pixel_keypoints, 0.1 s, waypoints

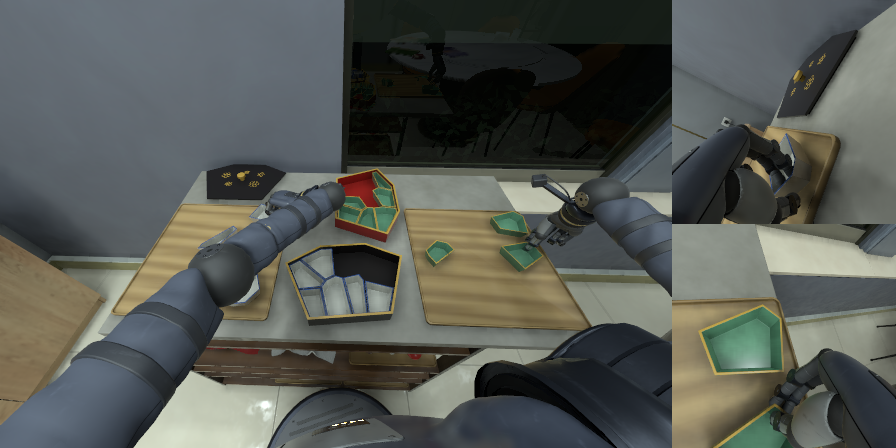R 536 59 668, -27 77 58, 71 -25 66, 0, tips 15 39 124, 24 53 125, 6 52 125, -10 43 56, -22 42 51. L -176 -16 733, -48 65 59, 74 66 -13, 14, tips 15 -33 124, 24 -61 125, 6 -62 125, -10 -40 66, -21 -39 60. Base. Head -16 49. Camera 1371, 0 -66 -75

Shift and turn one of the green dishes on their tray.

R727479499691533497692528504t500499500i500501500m500501500r500500500l500500500 L456448500443494501439487499t500496500i499506500m500506500r500500499l500500499 B500500500 E501500
